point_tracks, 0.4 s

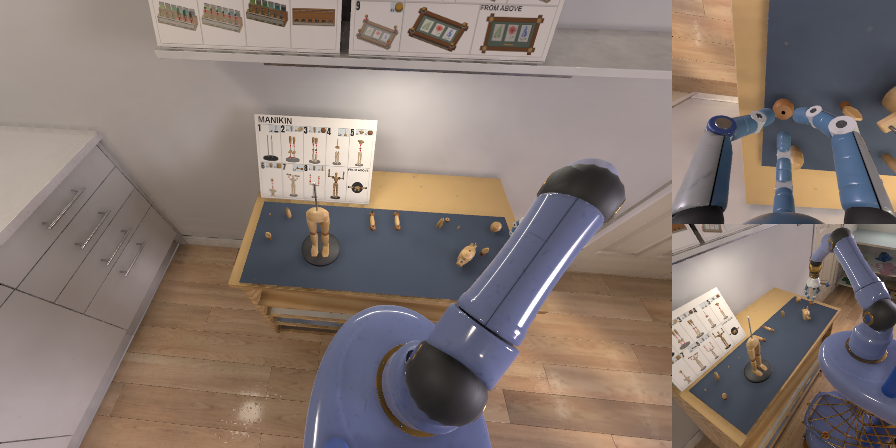R 578 66 842, 0 57 82, -89 -38 26, 26, tips 0 -21 146, 18 10 147, -18 10 147. Base. Camera 790, 0 -57 -82
0: (539.9, 222.2, 0.743)
1: (523.5, 246.7, 0.836)
2: (508.2, 240.9, 0.848)
3: (0.000, -0.021, 0.146)
4: (0.018, 0.010, 0.147)
5: (-0.018, 0.010, 0.147)
base: (0.000, 0.000, 0.000)

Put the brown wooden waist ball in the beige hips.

0: (536.5, 225.7, 0.756)
1: (524.2, 250.6, 0.846)
2: (502.7, 242.5, 0.863)
3: (0.000, -0.031, 0.146)
4: (0.027, 0.015, 0.147)
5: (-0.026, 0.015, 0.147)
